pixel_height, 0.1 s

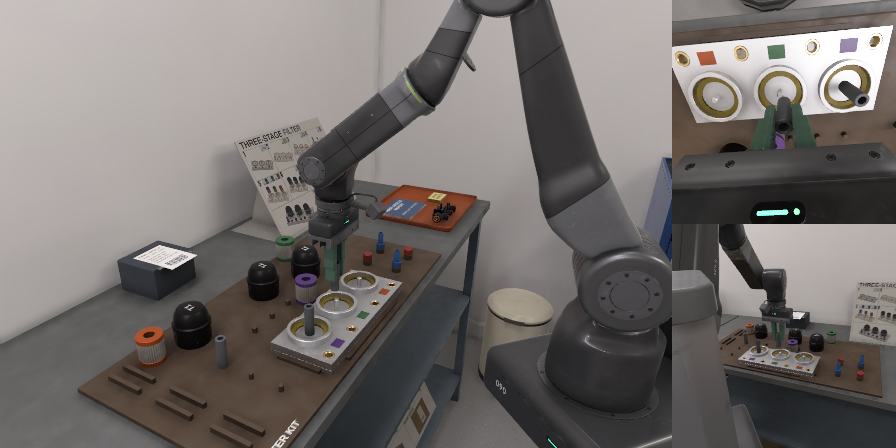R -3 430 801, 0 100 -1, -48 -1 -88, 17. Base. Camera 543, 0 38 92, 100 0 0

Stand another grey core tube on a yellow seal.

R335277097501500500493 B500500500
